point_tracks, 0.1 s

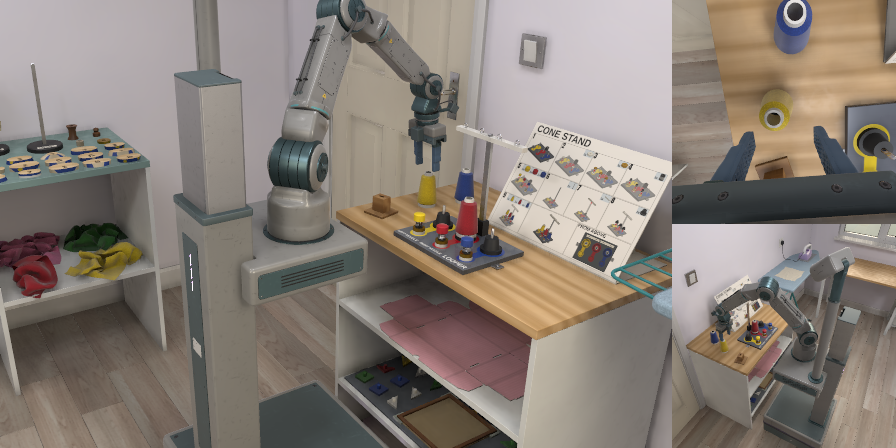R 257 -170 2021, 6 90 43, 53 33 -78, 64. Base. Camera 1524, 1 -92 -39
0: (426.0, 121.4, 1.969)
1: (417.2, 158.5, 2.053)
2: (436.0, 166.5, 1.988)
base: (0.000, 0.000, 0.000)

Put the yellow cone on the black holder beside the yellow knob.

0: (427.2, 125.9, 1.991)
1: (418.5, 162.3, 2.076)
2: (437.1, 170.4, 2.011)
